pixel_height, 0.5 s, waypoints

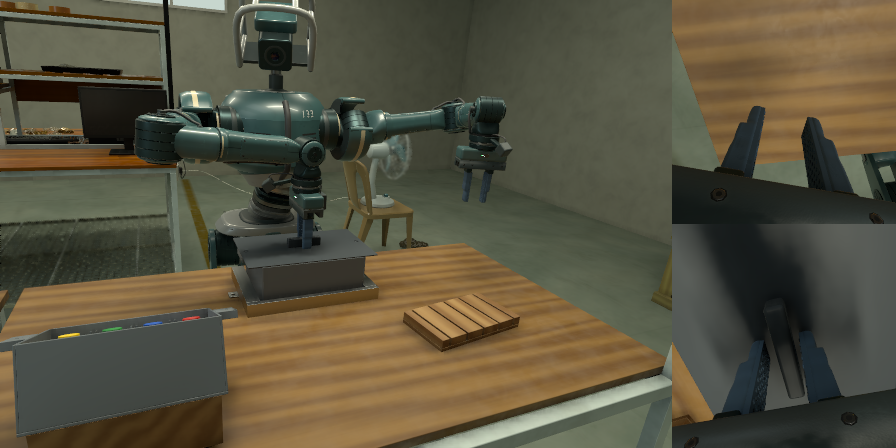R -53 371 971, 0 100 1, -37 -1 93, 26. L 358 267 1066, 0 100 1, -100 0 -3, 33. Base. Camera 492, 2 32 95, 100 -6 0

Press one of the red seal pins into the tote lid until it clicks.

R286225167501500501503 L473196225 B500500500
